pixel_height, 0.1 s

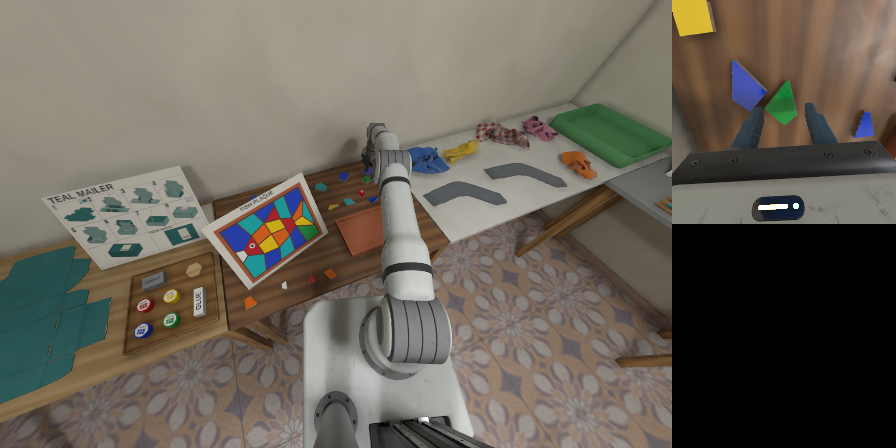R 166 772 828, 0 100 0, 47 0 -88, 50. Base. Camera 820, 0 83 56, 100 0 0

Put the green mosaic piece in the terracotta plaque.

R367172048501484500500 B500500500
